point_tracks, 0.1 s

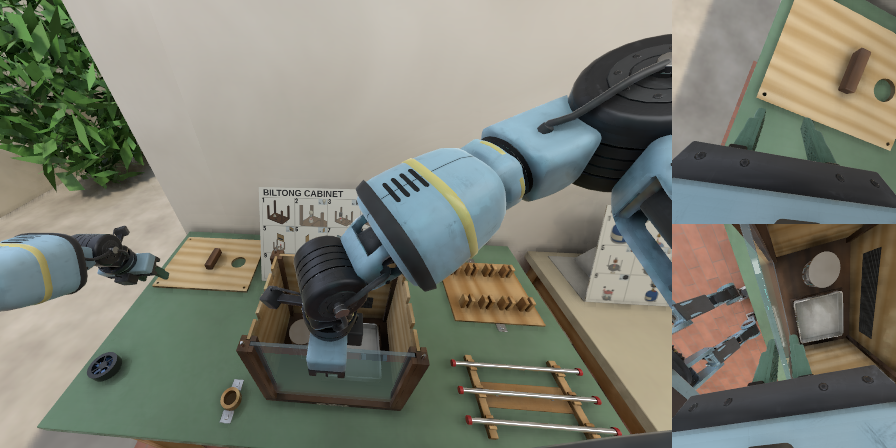R -9 218 406, 0 76 65, 7 -65 76, 17. L -528 151 710, -4 46 89, 99 -7 8, 50. Base. Head -6 40. Camera 659, 0 -76 -64
0: (329.0, 317.3, 0.328)
1: (328.9, 366.7, 0.392)
2: (330.8, 343.3, 0.420)
10: (122.6, 261.9, 0.604)
11: (165.6, 274.1, 0.713)
12: (140.0, 276.2, 0.708)
base: (0.000, 0.000, 0.000)
head: (-0.098, 0.701)

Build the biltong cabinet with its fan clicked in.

0: (329.1, 317.5, 0.330)
1: (328.8, 368.2, 0.392)
2: (331.0, 341.0, 0.425)
10: (122.8, 262.1, 0.604)
11: (165.7, 274.3, 0.713)
12: (140.1, 276.3, 0.708)
head: (-0.099, 0.703)
